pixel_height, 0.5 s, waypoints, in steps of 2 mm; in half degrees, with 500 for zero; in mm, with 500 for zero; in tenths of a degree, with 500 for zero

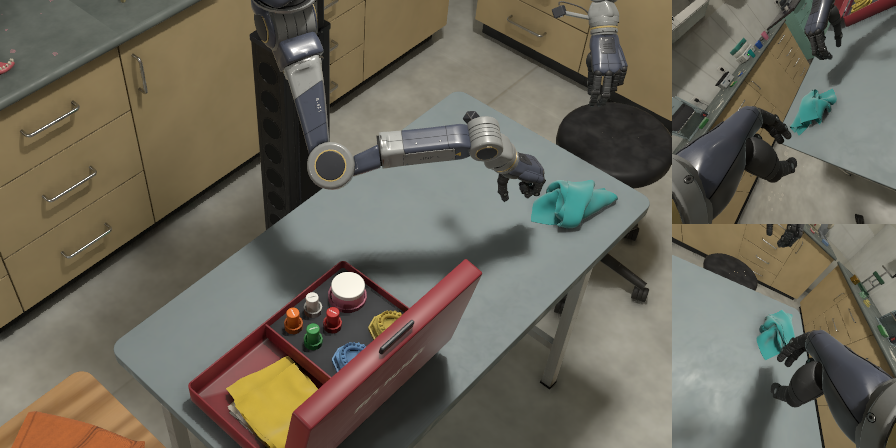R 388 1434 1385, -1 100 0, 93 1 36, 34, tips 14 22 124, 24 72 126, 6 72 125, -10 40 66, -21 39 60. L 592 1381 1643, 1 99 -14, -5 14 99, 30, tips 15 -24 124, 24 -69 126, 7 -69 126, -10 -40 66, -21 -39 60. Base. Camera 2353, 0 74 67, 100 0 0

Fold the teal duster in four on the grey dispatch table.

R537198434500488499500t500500500i500499500m500499500r500500500l500500499 L593094486t500500500i500500500m500499500r500500500l500500499 B500500500
